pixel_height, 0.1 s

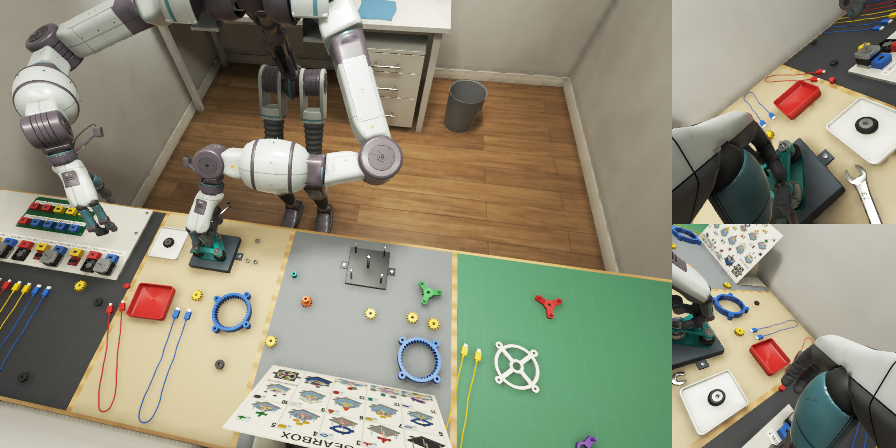R -686 810 548, 0 100 0, 31 1 -95, 84, tips 21 6 153, 30 110 154, 6 110 155. L -419 917 529, 0 100 1, 35 -1 94, 4, tips 24 -39 134, 27 -73 136, 9 -55 85. Base. Camera 984, -4 85 52, 100 4 0

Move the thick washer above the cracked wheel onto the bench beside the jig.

R108212173500500500499t500500500i500500500m500500500 L211234070500500500496t501492497i501508497m500500496 B500500500
